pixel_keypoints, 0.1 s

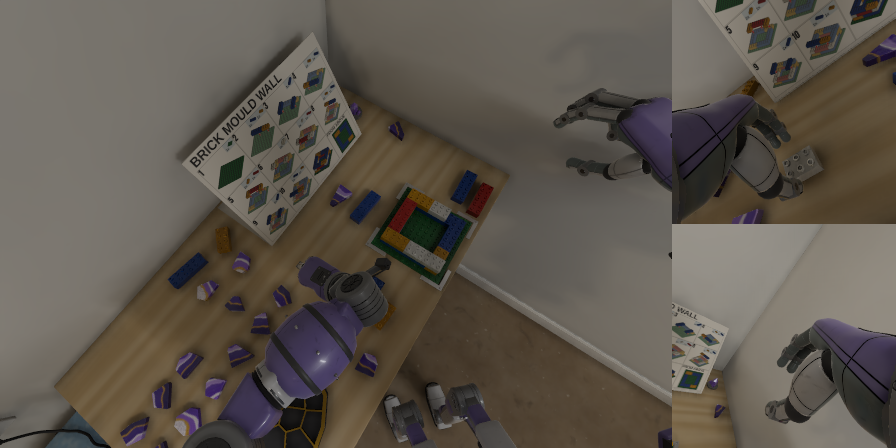R 330 -115 431, -23 -20 95, -36 -89 -27, 46, tips 15 16 124, 24 77 125, 7 78 125, -10 40 66. L -31 128 723, 2 36 93, 83 52 -22, 49, tips 15 -14 125, 24 -79 125, 6 -79 125, -10 -40 66. Base. Camera 769, -2 -35 -94

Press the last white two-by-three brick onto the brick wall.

R845367500738407499730343502t500500500i500499500m500500500r500500500 L483564523496592521476572518t500495500i500505500m500505500r500500500 B500500500
